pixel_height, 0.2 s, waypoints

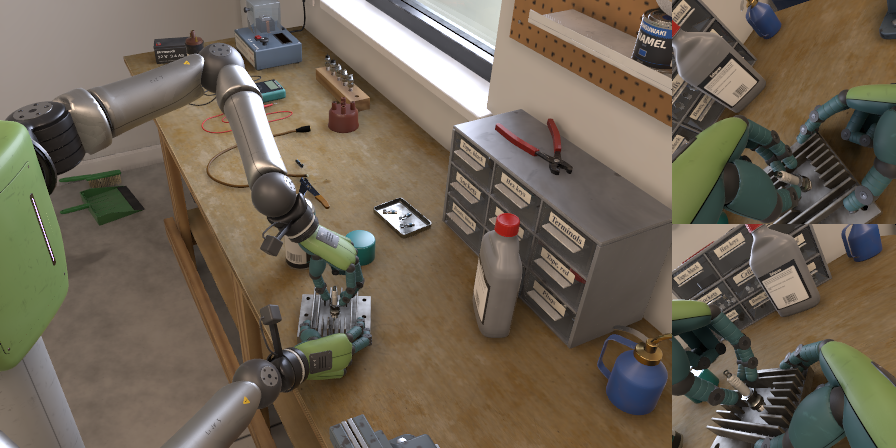R -11 852 827, 4 40 91, 100 -1 -4, 79, tips 16 2 125, 24 95 126, 7 95 125, -10 43 56, -22 42 51. L -8 816 869, -1 100 -1, -99 -1 16, 16, tips 15 -32 125, 24 -63 126, 6 -63 126, -10 -40 66, -22 -39 59. Camera 887, 0 60 80, 100 1 0

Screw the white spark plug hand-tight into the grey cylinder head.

R332326034500500500485t501511501i500495500m500495500r500499500l500500500 L334294071501445500501t500499500i500499500m500500500r500500500l500500500
